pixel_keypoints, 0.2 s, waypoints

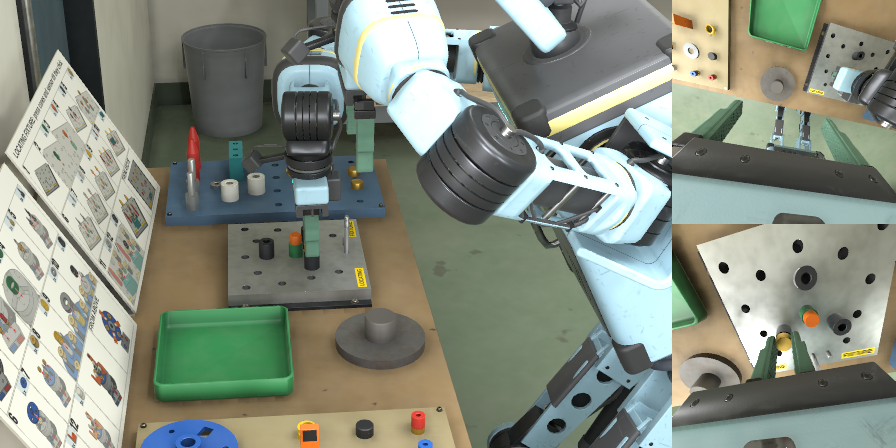R -37 30 1686, 2 88 47, -9 -46 88, 20. L 30 -104 1436, 0 89 46, -9 -46 88, 110. Base. Camera 855, 0 -89 -46

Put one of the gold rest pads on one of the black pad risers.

R472424501475536506474526496 L523244500 B500500500
